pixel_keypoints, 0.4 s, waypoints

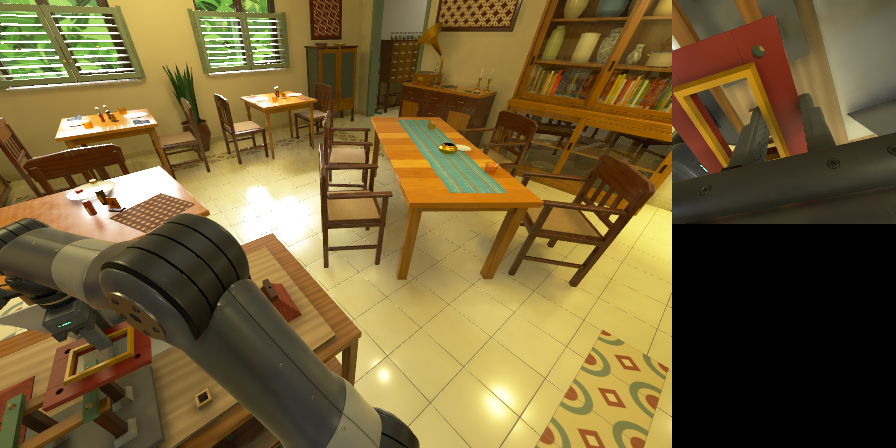R -452 215 516, 1 81 59, -53 -49 69, 31. Base. Camera 719, 0 -81 -59

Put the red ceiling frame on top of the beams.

R164655423213718455215704414 B500500500
